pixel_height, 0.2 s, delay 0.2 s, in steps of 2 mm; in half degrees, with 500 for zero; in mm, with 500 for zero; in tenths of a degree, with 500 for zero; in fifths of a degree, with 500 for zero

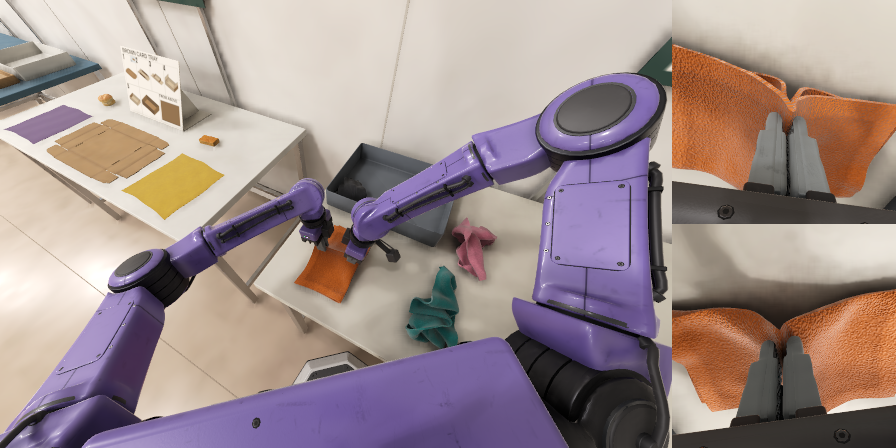R 50 603 311, -13 99 6, -41 0 -91, 8. L -41 604 353, 13 99 -5, 41 -1 91, 6. Base. Head -11 54. Camera 1490, 0 81 58, 100 0 0

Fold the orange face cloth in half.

R354244480500500500499 L320230480500500500501 B500500500 E501500
